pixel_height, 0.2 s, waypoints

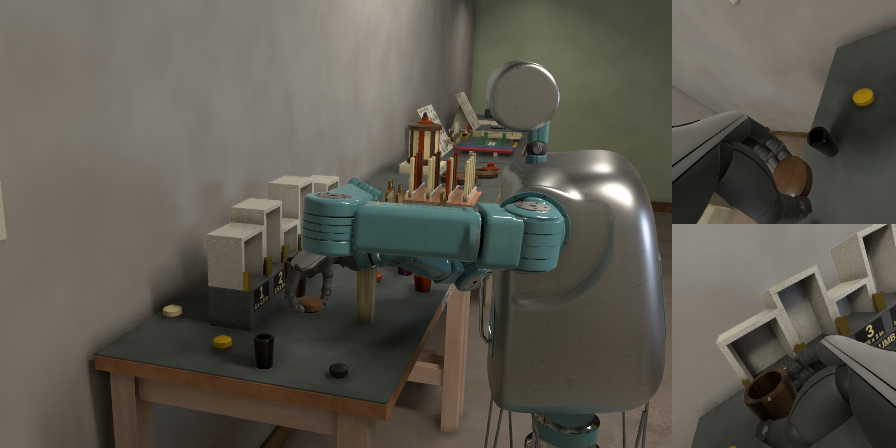R -79 480 1470, -83 37 -42, -45 -1 89, 44, tips 16 17 124, 21 76 126, 4 76 125. L -45 486 1296, 0 100 1, 84 0 55, 42, tips 15 -17 124, 21 -75 125, 4 -74 125. Base. Camera 612, 0 25 97, 100 -1 0

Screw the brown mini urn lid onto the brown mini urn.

R295288108500492500485t501517497i500490499m500495499 L307299140500483500485t501484497i500511498m500506499 B500500500
